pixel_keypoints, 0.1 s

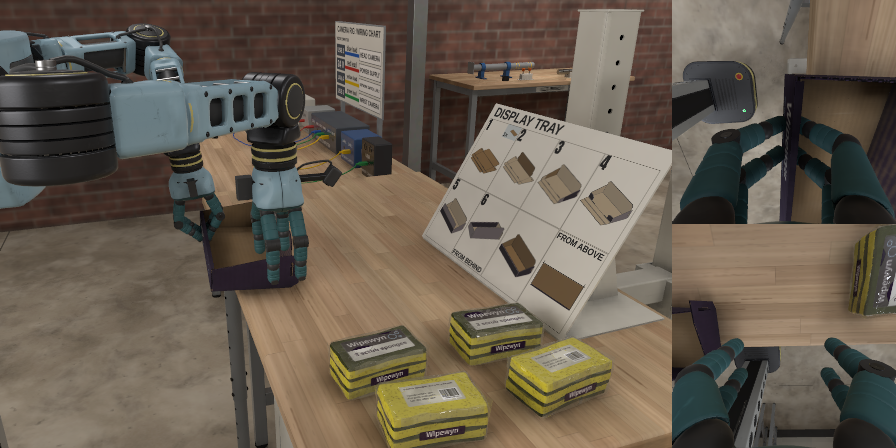R -80 47 828, 1 93 37, 30 35 -89, 84, tips 18 -50 131, 19 50 131, -19 50 131, -19 -50 131. L -266 17 1162, 10 92 39, 95 -21 23, 0, tips 19 12 129, 19 -4 126, -19 -5 126, -19 11 129. Base. Camera 460, -1 -93 -36

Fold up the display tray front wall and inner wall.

R438425501435527498450569503t500500500i500499500m500499500r500500500 L354426501372509501359513500t500486494i500524481m500526480r500471481 B502498500
